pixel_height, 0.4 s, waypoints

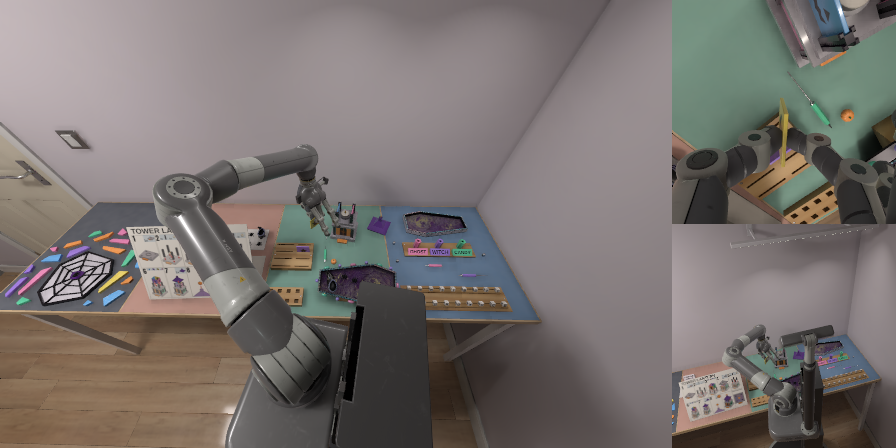R -91 696 662, 7 100 -6, 73 -9 -68, 0, tips 0 -12 175, 30 106 171, 0 9 178, -30 104 172. Base. Head -78 48. Camera 859, 0 74 67, 100 0 0

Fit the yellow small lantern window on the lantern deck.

R325204207500413500500t500510496i500492504m500483492r500491505
